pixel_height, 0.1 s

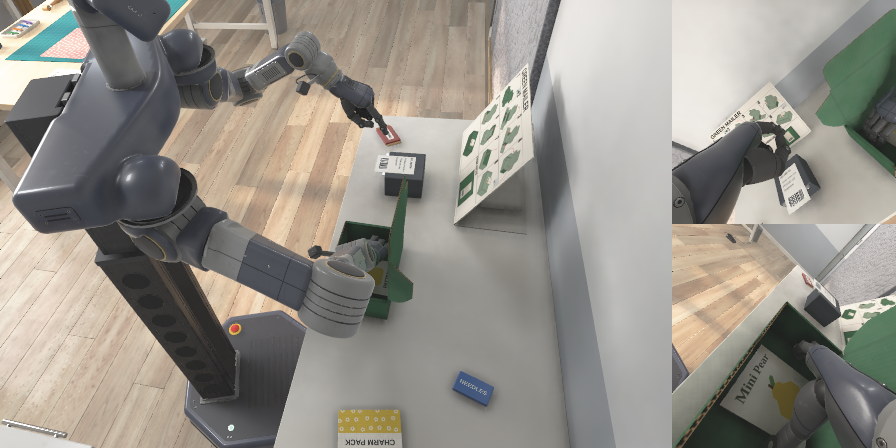R -4 956 689, 3 100 -2, 26 1 97, 96, tips 15 -31 112, 21 124 112, 4 124 113, -13 126 109, -29 121 89. L 8 703 956, 13 99 -4, -94 14 30, 0, tips 32 -77 95, 29 -110 122, 5 -40 64, -10 -38 59, -22 -37 55. Base. Camera 973, -6 74 67, 100 8 0

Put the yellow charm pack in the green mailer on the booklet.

R365267035t500500500i500500500m500500500r500500500l500500499 L362127271500500500500t500500500i500500500m500500500r500501500l500500501 B500500500
